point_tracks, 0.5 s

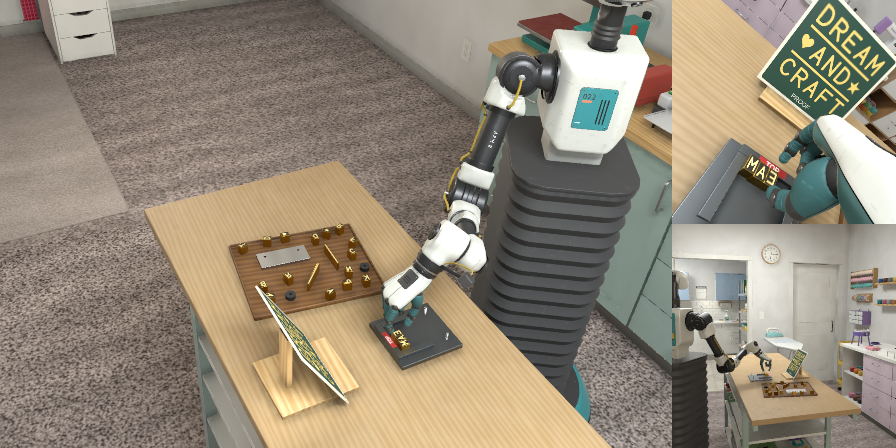R 142 225 1577, -6 80 60, -87 25 -42, 16, tips 15 25 124, 15 69 126, 7 43 68, -10 41 60, -21 39 54. Base. Camera 1204, 4 -79 -61
0: (405.2, 283.6, 1.506)
1: (405.5, 321.4, 1.585)
2: (391.9, 326.4, 1.570)
3: (0.015, 0.025, 0.124)
4: (0.015, 0.069, 0.126)
5: (0.007, 0.043, 0.068)
6: (-0.010, 0.041, 0.060)
7: (-0.021, 0.039, 0.054)
base: (0.000, 0.000, 0.000)

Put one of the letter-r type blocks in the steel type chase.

0: (405.5, 263.5, 1.548)
1: (403.5, 298.9, 1.633)
2: (396.4, 308.4, 1.607)
3: (0.015, 0.024, 0.124)
4: (0.015, 0.070, 0.126)
5: (0.006, 0.044, 0.073)
6: (-0.010, 0.039, 0.064)
7: (-0.021, 0.039, 0.058)
